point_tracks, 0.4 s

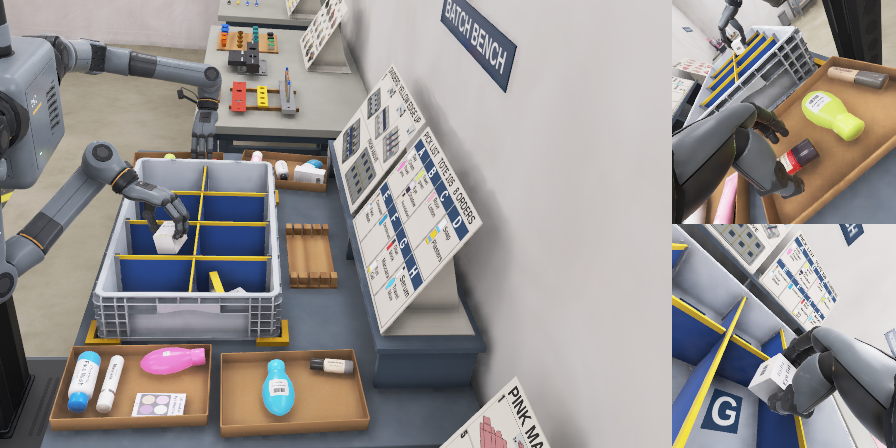R -381 17 1511, 21 92 32, 96 -13 -25, 41, tips 16 17 124, 26 74 125, 6 75 124, -15 75 121. L -419 -215 2026, -9 85 53, -5 -53 85, 63, tips 17 -7 124, 27 -86 125, 6 -86 125, -16 -85 121. Base. Camera 972, 9 -85 -52
0: (153.9, 180.9, 1.473)
1: (157.6, 231.9, 1.518)
2: (181.5, 228.4, 1.503)
3: (0.016, 0.017, 0.124)
4: (0.026, 0.074, 0.125)
5: (0.006, 0.075, 0.124)
6: (-0.015, 0.075, 0.121)
10: (198.8, 117.3, 1.963)
11: (201.0, 147.6, 2.061)
12: (197.6, 159.4, 1.991)
13: (0.017, -0.007, 0.124)
14: (0.027, -0.086, 0.125)
15: (0.006, -0.086, 0.125)
16: (-0.016, -0.085, 0.121)
base: (0.000, 0.000, 0.000)

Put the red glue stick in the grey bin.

0: (155.5, 210.0, 1.512)
1: (161.9, 258.4, 1.556)
2: (179.6, 256.1, 1.544)
3: (0.019, 0.041, 0.119)
4: (0.025, 0.062, 0.123)
5: (0.006, 0.068, 0.123)
6: (-0.015, 0.072, 0.121)
10: (198.8, 125.0, 1.976)
11: (200.9, 155.5, 2.070)
12: (198.0, 166.0, 2.009)
13: (0.017, -0.012, 0.124)
14: (0.027, -0.080, 0.124)
15: (0.006, -0.081, 0.124)
16: (-0.016, -0.081, 0.121)
